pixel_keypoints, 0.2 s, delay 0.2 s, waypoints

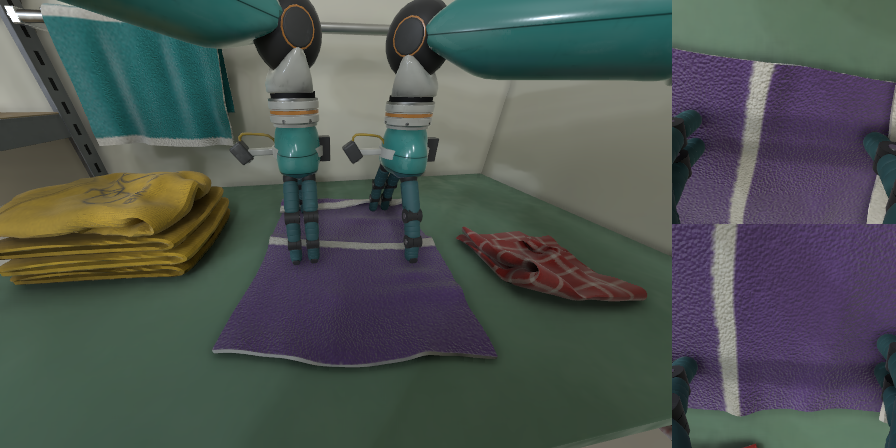R 93 0 371, 0 87 50, -13 -50 86, 126, tips 0 -76 145, 12 77 146, -12 77 145. L -49 3 358, 1 87 50, -11 -50 86, 122, tips 0 70 146, 12 -69 147, -12 -69 146. Base. Head 0 30. Camera 1063, 0 -87 -50

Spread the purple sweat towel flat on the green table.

R565387501572536518542473491t500504502i500496501m500495501 L461384499469473495468541507t500500500i500500500m500500500 B501500500 E500500
